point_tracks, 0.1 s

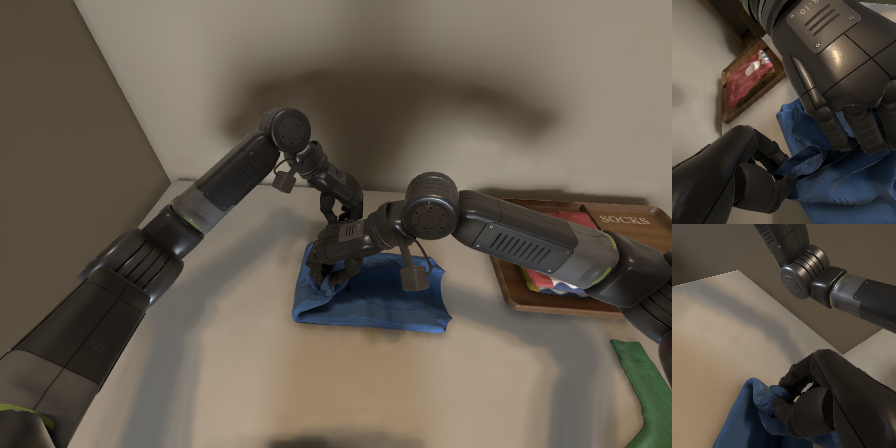R -8 98 505, -14 67 73, -98 -18 -2, 0, tips 17 45 121, 21 60 125, 4 59 125, -12 55 122, -28 56 109. L 6 3 596, -6 68 73, -99 -11 1, 0, tips 17 -44 122, 22 -59 126, 4 -55 124, -13 -51 122, -27 -54 110. Base. Head 6 41. Camera 1331, -1 -69 -72
0: (340.9, 235.0, 0.417)
1: (336.3, 279.7, 0.505)
2: (325.1, 277.7, 0.505)
3: (0.017, 0.045, 0.121)
4: (0.021, 0.060, 0.125)
5: (0.004, 0.059, 0.125)
6: (-0.012, 0.055, 0.122)
7: (-0.028, 0.056, 0.109)
10: (342.8, 178.2, 0.509)
11: (333.2, 223.7, 0.597)
12: (342.7, 224.8, 0.596)
13: (0.017, -0.044, 0.122)
14: (0.022, -0.059, 0.126)
15: (0.004, -0.055, 0.124)
16: (-0.013, -0.051, 0.122)
17: (-0.027, -0.054, 0.110)
base: (0.000, 0.000, 0.000)
head: (0.098, 0.722)

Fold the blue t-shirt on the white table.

0: (357.5, 237.0, 0.418)
1: (348.9, 281.3, 0.505)
2: (337.5, 279.1, 0.505)
3: (0.018, 0.057, 0.116)
4: (0.020, 0.048, 0.121)
5: (0.004, 0.053, 0.122)
10: (356.4, 180.1, 0.509)
11: (343.8, 225.4, 0.596)
12: (353.3, 226.5, 0.596)
13: (0.017, -0.060, 0.115)
14: (0.020, -0.045, 0.120)
15: (0.004, -0.051, 0.122)
16: (-0.013, -0.052, 0.122)
head: (0.100, 0.723)
